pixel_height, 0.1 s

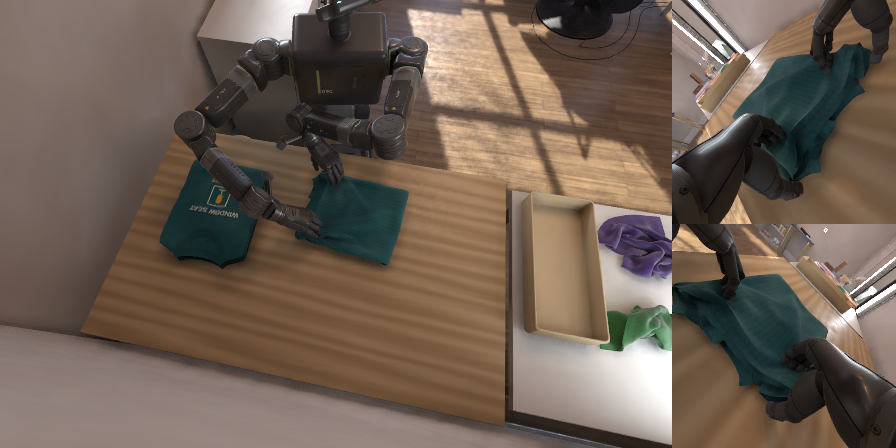R -117 1039 452, 6 100 0, 100 -6 -3, 62, tips 15 8 124, 21 85 126, 4 85 125, -12 86 121, -28 88 109. L -51 1039 645, 5 100 -4, -69 7 72, 72, tips 15 -3 124, 21 -90 126, 4 -90 126, -13 -90 122, -28 -92 108. Base. Camera 1070, -1 92 40, 100 1 0

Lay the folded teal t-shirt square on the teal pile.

R304223031500500500501t500500500i500500500r500500500l500500500 L324173032499500499499t500500500i500500500m500500500r500500500l500499500 B500500500
